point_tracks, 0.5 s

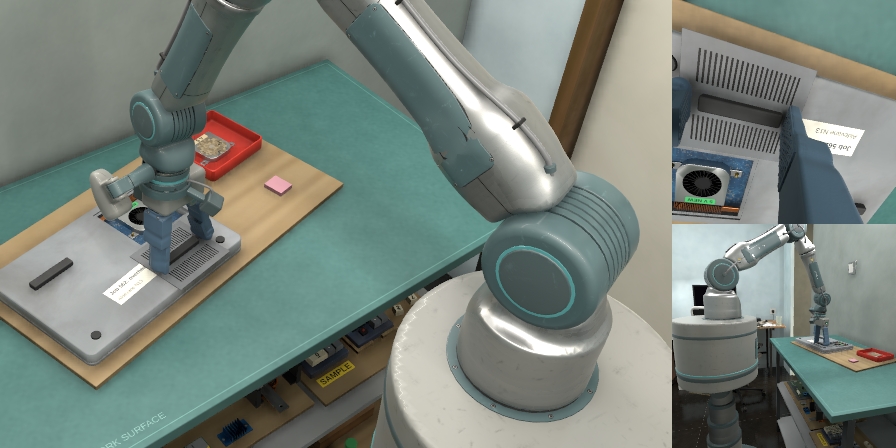R -252 54 1348, -14 79 60, -57 43 -70, 77. Base. Camera 1818, 9 -73 -67
0: (163.8, 193.0, 1.277)
1: (183.8, 245.2, 1.382)
2: (136.9, 275.7, 1.314)
base: (0.000, 0.000, 0.000)

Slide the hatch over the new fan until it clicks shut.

0: (165.0, 193.8, 1.278)
1: (183.2, 246.4, 1.382)
2: (139.4, 275.1, 1.318)
